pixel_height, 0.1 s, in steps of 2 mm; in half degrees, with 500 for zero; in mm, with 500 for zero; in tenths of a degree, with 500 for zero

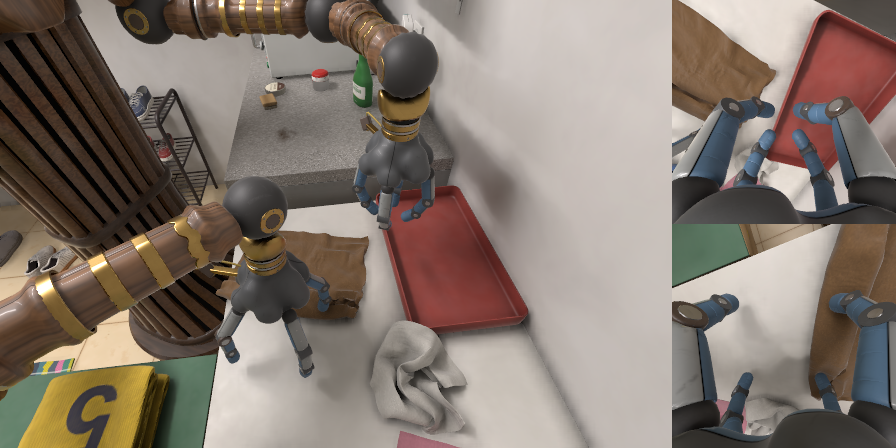R -132 557 251, -5 99 -13, 82 12 56, 165, tips 0 -92 179, 92 0 179, 0 92 179, -92 0 179. L 89 456 452, 0 100 0, 34 0 94, 44, tips 0 32 179, 32 0 179, 0 -32 179, -32 0 179. Base. Camera 1419, -4 74 68, 100 5 0

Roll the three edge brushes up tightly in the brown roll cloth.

R279330431499500500499t500500500i500500500m500500500r500500500 L389210482500500500501t500501500i500500500m500500500r500500500 B500500500
